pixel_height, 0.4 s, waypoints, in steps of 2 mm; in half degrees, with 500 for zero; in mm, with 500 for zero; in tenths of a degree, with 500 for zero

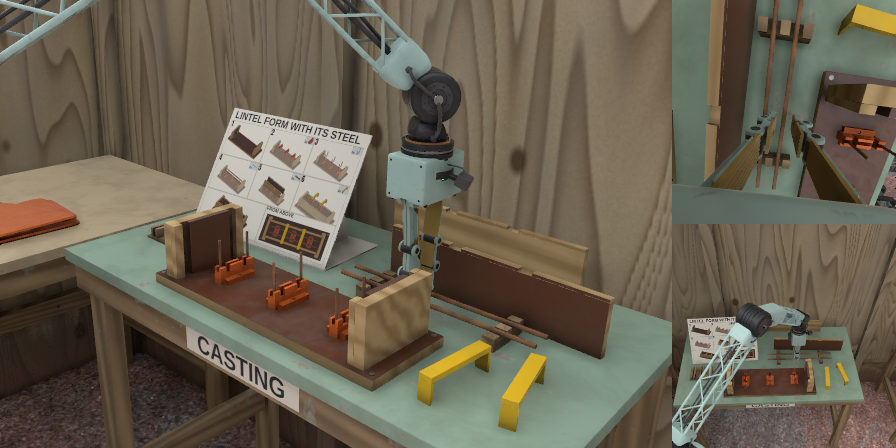R 161 545 1189, 0 100 0, -67 0 -74, 30. Base. Camera 1462, 1 35 94, 100 -2 0

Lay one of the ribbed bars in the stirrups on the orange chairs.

R415292444 B500500500
